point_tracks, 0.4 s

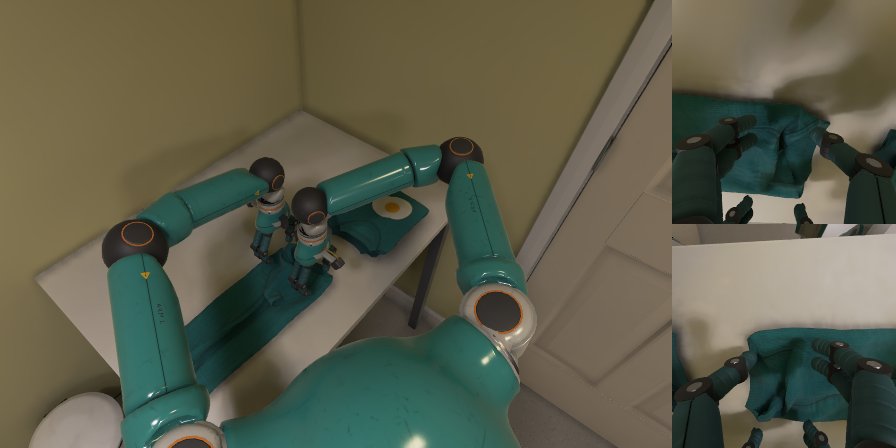R -48 122 976, 0 66 75, -64 58 -51, 60, tips 0 -39 146, 12 38 147, -12 38 147. L -142 56 1034, -1 66 75, 63 -58 51, 59, tips 0 39 145, 12 -38 146, -12 -37 147. Base. Camera 1646, 1 -66 -75
0: (311.9, 243.1, 0.886)
1: (325.3, 265.1, 0.996)
2: (302.4, 287.2, 0.956)
3: (0.000, -0.039, 0.146)
4: (0.012, 0.038, 0.147)
5: (-0.012, 0.038, 0.147)
10: (271.7, 212.4, 0.944)
11: (288.0, 236.1, 1.054)
12: (265.2, 255.8, 1.014)
13: (0.000, 0.039, 0.145)
14: (0.012, -0.038, 0.146)
15: (-0.012, -0.037, 0.147)
base: (0.000, 0.000, 0.000)

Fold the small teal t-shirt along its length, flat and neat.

0: (312.0, 250.4, 0.904)
1: (325.0, 271.2, 1.014)
2: (302.4, 293.2, 0.973)
5: (-0.012, 0.037, 0.147)
10: (273.3, 219.2, 0.962)
11: (289.3, 241.8, 1.073)
12: (266.8, 261.4, 1.032)
13: (0.000, 0.038, 0.146)
15: (-0.012, -0.038, 0.147)
